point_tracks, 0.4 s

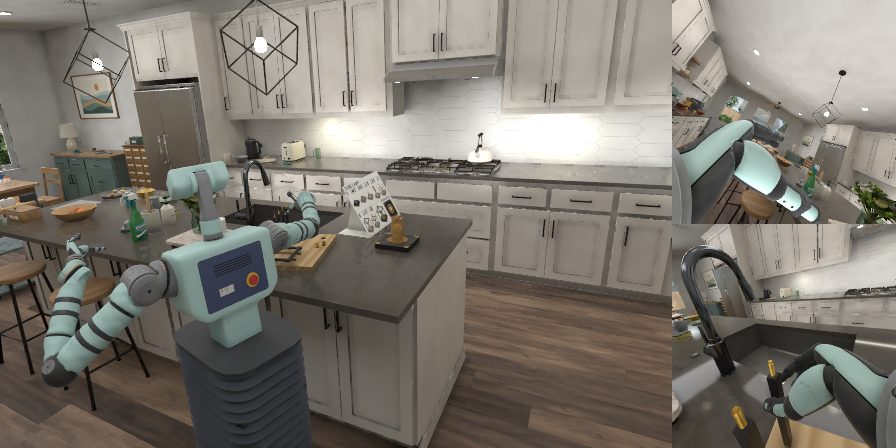R -255 -60 2278, -73 56 40, 26 -31 91, 15, tips 13 20 105, 13 58 105, 5 37 62. L -854 63 1510, 20 -26 94, 91 41 -8, 81, tips 13 10 103, 18 -89 104, 3 -89 105. Base. Camera 786, -6 -95 -31
0: (302.4, 198.2, 2.230)
1: (285.3, 212.5, 2.262)
2: (287.6, 210.6, 2.294)
3: (0.013, 0.020, 0.105)
4: (0.013, 0.058, 0.105)
5: (0.005, 0.037, 0.062)
10: (62.0, 252.4, 1.397)
11: (102.0, 247.2, 1.506)
12: (77.1, 235.2, 1.514)
13: (0.013, 0.010, 0.103)
14: (0.018, -0.089, 0.104)
15: (0.003, -0.089, 0.105)
base: (0.000, 0.000, 0.000)

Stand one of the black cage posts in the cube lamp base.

0: (302.4, 198.3, 2.230)
1: (285.6, 212.3, 2.265)
2: (287.4, 210.8, 2.290)
3: (0.013, 0.027, 0.104)
4: (0.013, 0.055, 0.105)
5: (0.006, 0.037, 0.063)
10: (62.1, 252.4, 1.396)
11: (102.1, 247.2, 1.506)
12: (77.1, 235.2, 1.514)
